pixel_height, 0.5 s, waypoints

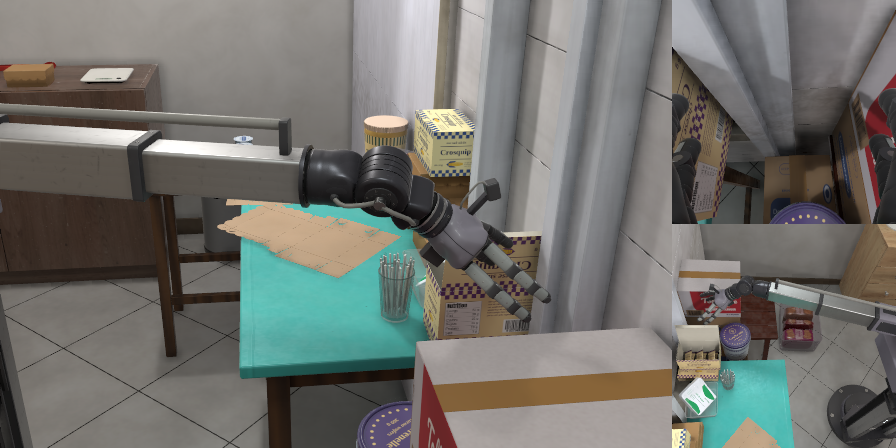R 254 477 893, 77 62 12, 11 5 -99, 126, tips 18 -74 147, 18 74 147, -18 74 147, -18 -74 147. Camera 711, 0 41 91, 100 -1 0

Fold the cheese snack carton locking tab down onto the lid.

R492253222496500507500i500500500
